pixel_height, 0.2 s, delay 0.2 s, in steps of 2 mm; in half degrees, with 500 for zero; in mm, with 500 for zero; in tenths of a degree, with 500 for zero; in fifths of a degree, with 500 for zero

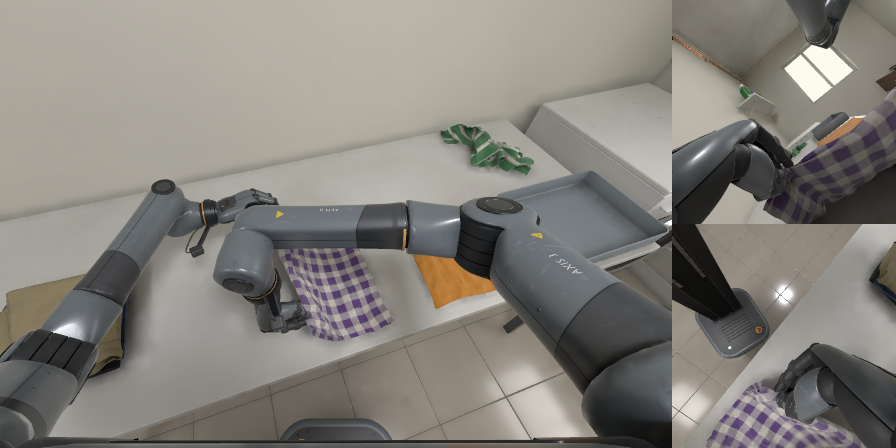R -65 573 219, 68 70 22, -67 71 -22, 0, tips 16 46 121, 24 58 124, 6 58 124, -13 54 121. L -157 574 471, 66 71 22, -68 70 -22, 0, tips 17 -44 121, 24 -58 124, 6 -57 124, -13 -53 121. Base. Head 0 52. Camera 1504, 0 78 62, 100 0 0

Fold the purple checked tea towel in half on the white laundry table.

R291323453500500500500t504519490i499487494m500493497r500500500 L265226453500500500500t504480490i499515494m500506498r500500500 B500500500 E499500
